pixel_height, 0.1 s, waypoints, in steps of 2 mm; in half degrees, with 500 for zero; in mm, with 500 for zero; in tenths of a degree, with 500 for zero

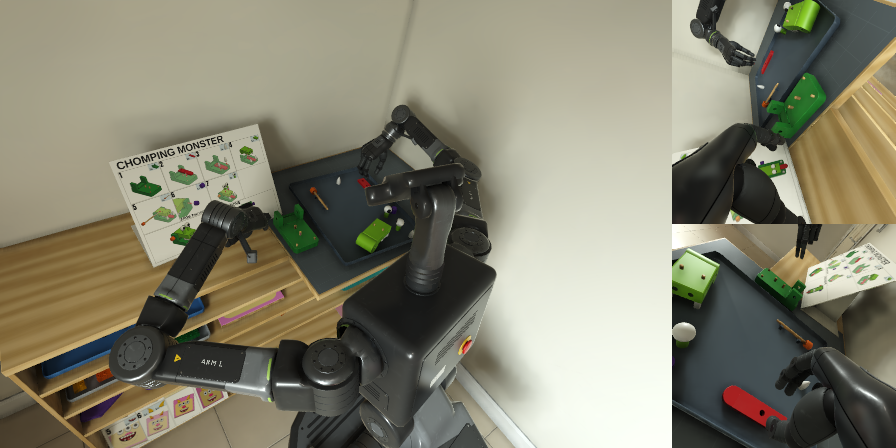R 223 786 1097, 0 100 0, -86 0 -51, 32, tips 15 23 124, 23 70 125, 6 71 125, -10 40 66, -22 39 59. L -159 761 717, -32 88 34, -72 0 -70, 96, tips 15 12 123, 24 -106 124, 6 -106 125, -10 -40 66, -21 -39 60. Base. Camera 1663, 8 69 72, 99 -12 0

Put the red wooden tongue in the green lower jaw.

R370173437501501500504t500497500i500502500m500502500r500500500l500500501 L246233451499501500500t500500500i500500501m500501501r500500500l500500500 B500499500
